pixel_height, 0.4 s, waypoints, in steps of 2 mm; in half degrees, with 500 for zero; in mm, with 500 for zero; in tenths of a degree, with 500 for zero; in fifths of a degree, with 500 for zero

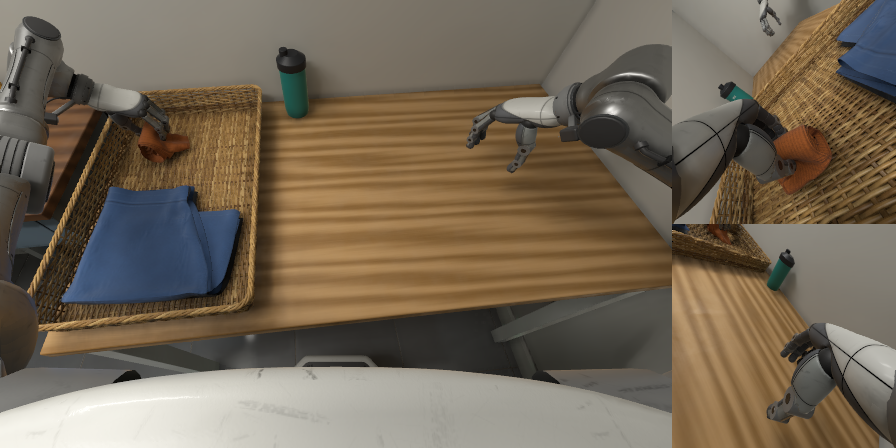R 326 437 442, 0 100 0, -58 0 81, 77, tips 11 4 134, 25 97 136, 6 98 135, -11 98 131. L -473 523 598, 13 98 17, -99 14 -8, 21, tips 15 -31 134, 25 -68 135, 6 -68 135, -11 -63 132. Base. Head 0 58. Camera 1361, 0 85 53, 100 0 0

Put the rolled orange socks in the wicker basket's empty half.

R491153462500500500499t500501500i500500500m500499500r500500500 L149127431489498523498t500499500i500501500m500500500r500500500 B500500500
